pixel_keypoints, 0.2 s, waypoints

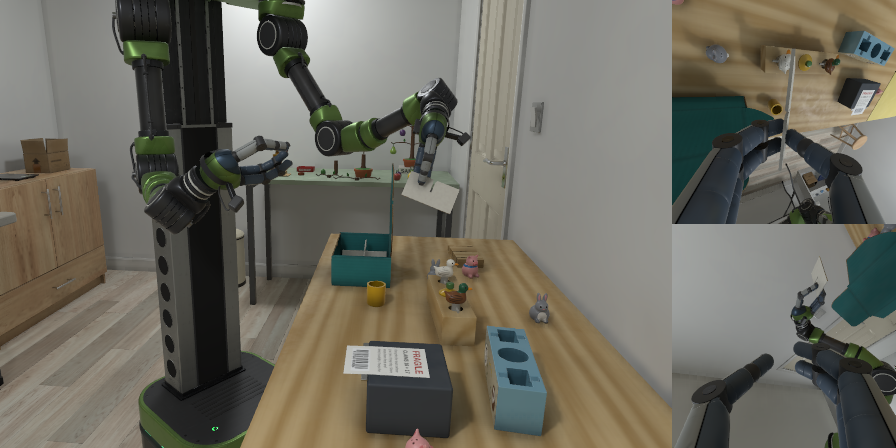R -103 -133 908, 91 -31 27, -8 49 87, 22, tips 0 -20 145, 12 19 147, -12 19 147. L 189 -98 1051, -23 96 -14, -5 -16 -99, 0, tips 0 8 144, 12 -6 146, -12 -6 146. Base. Camera 423, 1 -97 -24

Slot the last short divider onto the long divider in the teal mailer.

R384421500445383497445405503t500501500i500501500m500500500 L580342467562414457561418458t500484491i500513494m500513494 B500500500
